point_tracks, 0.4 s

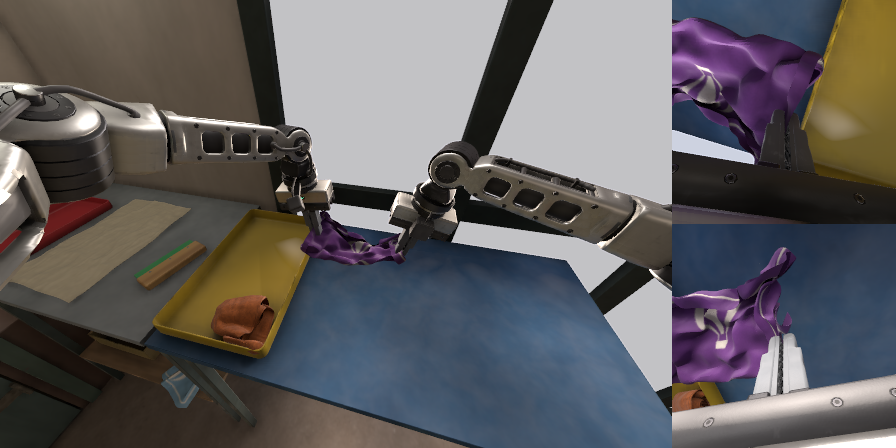R 144 53 513, -19 69 69, 95 31 -5, 2. L -48 12 560, 17 76 63, -96 -3 28, 2. Base. Head 0 39. Camera 477, 0 -78 -63
0: (426.4, 206.2, 0.429)
1: (396.2, 245.7, 0.513)
2: (406.0, 248.9, 0.512)
10: (301.8, 184.7, 0.484)
11: (310.4, 228.0, 0.563)
12: (319.1, 228.3, 0.557)
base: (0.000, 0.000, 0.000)
head: (0.001, 0.682)

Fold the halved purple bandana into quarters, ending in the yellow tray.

0: (381.7, 198.2, 0.432)
1: (355.5, 235.1, 0.520)
2: (365.7, 239.1, 0.520)
10: (256.5, 175.9, 0.487)
11: (273.2, 219.7, 0.567)
12: (282.6, 219.5, 0.559)
head: (0.000, 0.681)
